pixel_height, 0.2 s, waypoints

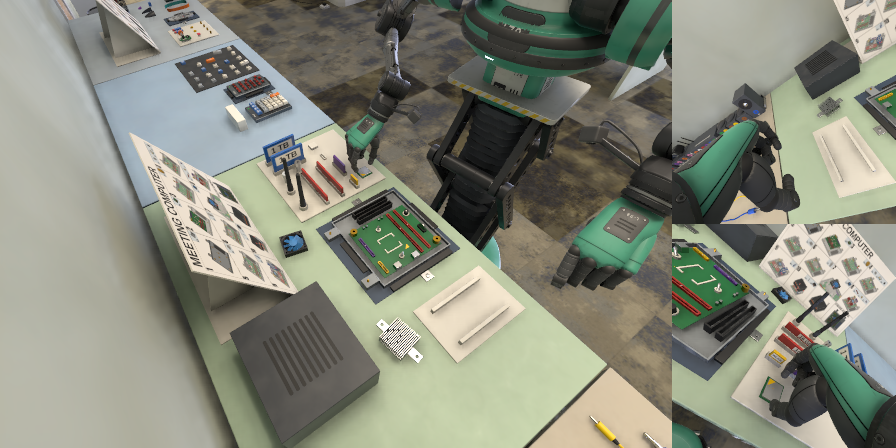R 45 673 734, 0 100 0, -82 0 -57, 22, tips 15 21 125, 15 72 125, 7 44 74, -10 40 66, -21 39 60. L 337 489 273, -1 100 0, 74 1 67, 24, tips 17 -20 107, 16 -74 108, 6 -44 74, -10 -40 66, -21 -39 59. Base. Camera 703, -4 79 61, 100 5 0

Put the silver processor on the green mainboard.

R362165025500500500501t500500500i500500500m500500500r500500500l500500500 L565270214500500500501t500500500i500500500m500500500r500500500l500500500 B500500500
